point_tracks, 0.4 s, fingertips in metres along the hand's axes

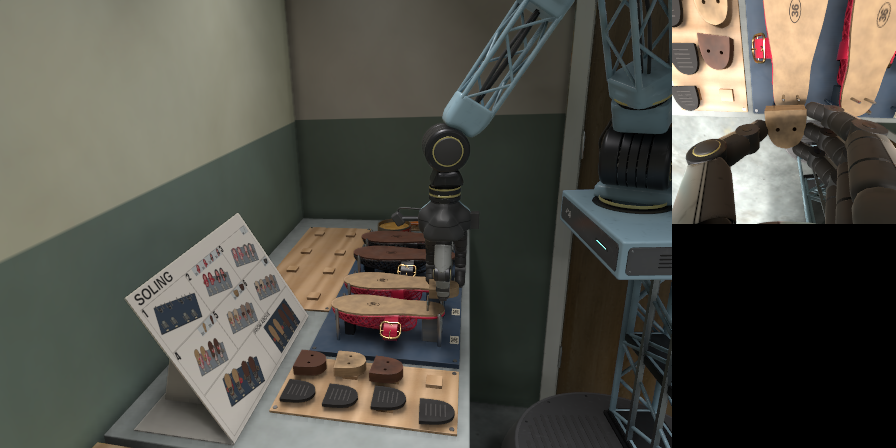R 220 119 1021, 6 94 33, 26 -34 91, 44, tips 0 -32 175, 30 35 178, 0 36 178, -30 24 176. Camera 604, -6 -94 -33
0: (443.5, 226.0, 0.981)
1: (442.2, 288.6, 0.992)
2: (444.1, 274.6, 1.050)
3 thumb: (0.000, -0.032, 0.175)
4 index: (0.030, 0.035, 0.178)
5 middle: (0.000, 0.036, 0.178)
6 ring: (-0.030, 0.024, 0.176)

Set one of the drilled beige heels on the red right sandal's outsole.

0: (443.8, 226.1, 0.988)
1: (442.7, 286.5, 1.006)
2: (444.1, 275.7, 1.051)
3 thumb: (0.000, -0.012, 0.168)
4 index: (0.030, 0.018, 0.174)
5 middle: (0.000, 0.018, 0.174)
6 ring: (-0.030, 0.022, 0.175)
